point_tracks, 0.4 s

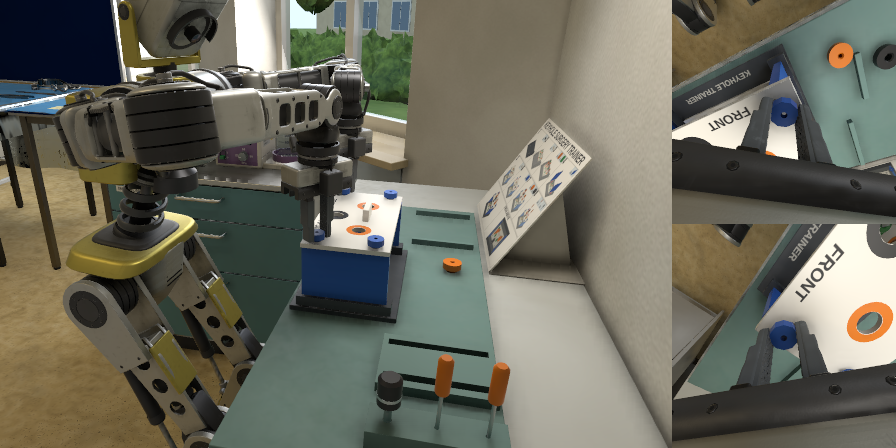R -32 13 830, -2 92 38, 76 -23 60, 25. L 17 -77 1052, -3 92 39, 76 -23 60, 25. Base. Camera 496, 2 -92 -39
0: (316.6, 161.1, 0.784)
1: (305.3, 233.8, 0.816)
2: (326.4, 227.4, 0.843)
10: (344.9, 130.5, 1.006)
11: (350.8, 184.6, 1.066)
12: (334.9, 188.6, 1.038)
base: (0.000, 0.000, 0.000)

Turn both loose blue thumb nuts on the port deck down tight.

0: (317.2, 161.1, 0.784)
1: (308.0, 233.1, 0.819)
2: (325.0, 228.1, 0.840)
10: (344.9, 130.5, 1.006)
11: (349.6, 185.1, 1.062)
12: (336.3, 188.1, 1.042)
